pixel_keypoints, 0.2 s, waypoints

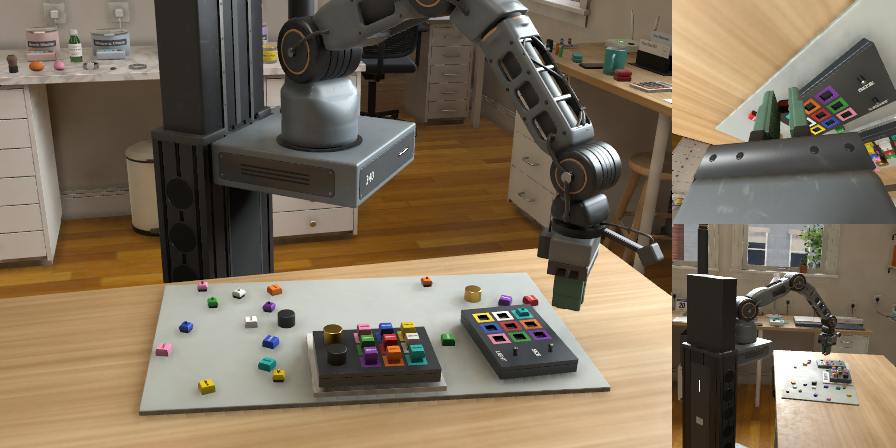R 330 103 1128, -1 92 38, -44 34 -83, 14. Base. Camera 1392, 1 -92 -38

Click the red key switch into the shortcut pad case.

R725482492715594488715604497 B500500500
